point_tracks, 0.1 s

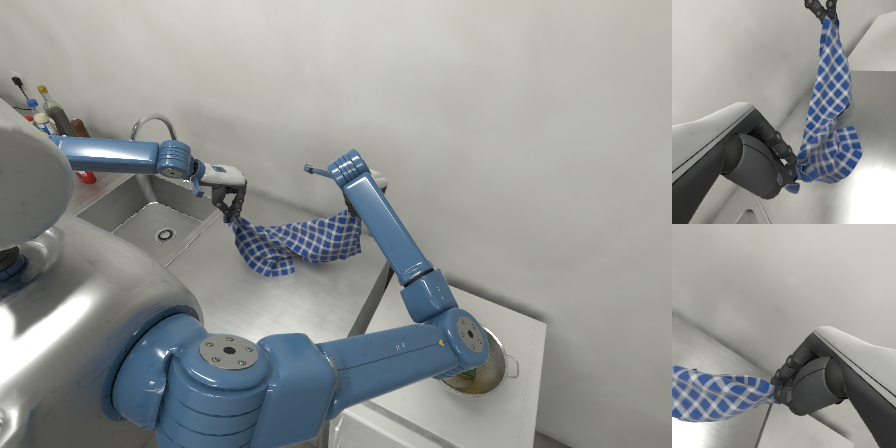R 60 -45 1144, -3 68 73, 44 -64 62, 0, tips 19 54 176, 34 68 177, 8 72 177, -15 61 80, -31 59 72. L -331 -45 1231, -3 69 72, -78 44 -45, 0, tips 21 -49 174, 32 -67 177, 5 -62 175, -14 -61 80, -31 -60 72. Camera 1149, 3 -69 -72
0: (357.5, 177.7, 1.057)
1: (353.2, 210.2, 1.138)
2: (355.9, 206.1, 1.150)
3: (0.019, 0.054, 0.176)
4: (0.034, 0.068, 0.177)
5: (0.008, 0.072, 0.177)
6: (-0.015, 0.061, 0.080)
7: (-0.031, 0.059, 0.072)
10: (227.4, 180.9, 1.144)
11: (231.2, 210.4, 1.226)
12: (236.7, 207.9, 1.235)
13: (0.021, -0.049, 0.174)
14: (0.032, -0.067, 0.177)
15: (0.005, -0.062, 0.175)
16: (-0.014, -0.061, 0.080)
17: (-0.031, -0.060, 0.072)

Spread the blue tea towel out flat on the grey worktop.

0: (359.5, 173.0, 1.038)
1: (354.9, 206.5, 1.119)
2: (357.6, 202.4, 1.131)
3: (0.025, 0.087, 0.163)
4: (0.028, 0.054, 0.171)
5: (0.007, 0.059, 0.169)
7: (-0.030, 0.059, 0.072)
10: (222.9, 168.5, 1.133)
11: (227.0, 199.2, 1.215)
12: (232.5, 196.7, 1.224)
13: (0.024, -0.073, 0.165)
14: (0.029, -0.054, 0.171)
15: (0.008, -0.055, 0.169)
16: (-0.014, -0.061, 0.079)
